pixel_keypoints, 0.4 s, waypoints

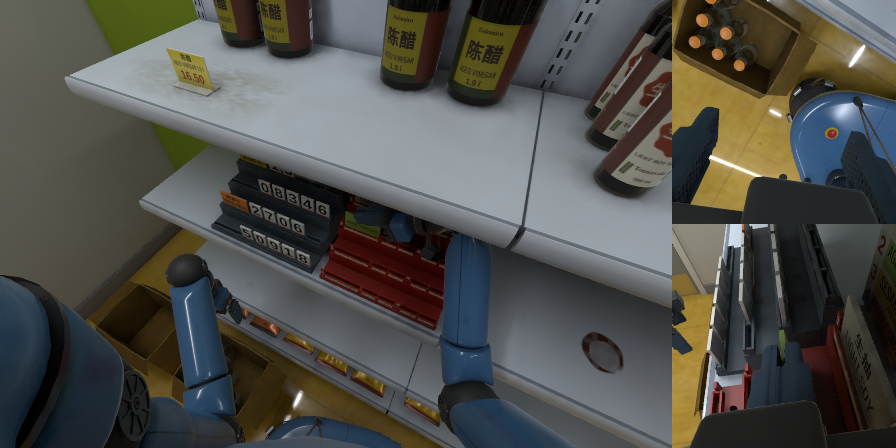R 56 -18 658, -77 -3 63, 45 -72 52, 4. L -306 239 799, 0 63 78, 99 11 -10, 94. Base. Head 13 51. Camera 1556, 0 -63 -77

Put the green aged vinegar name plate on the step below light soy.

R575491508520498501528480513 L369602500 B500500500
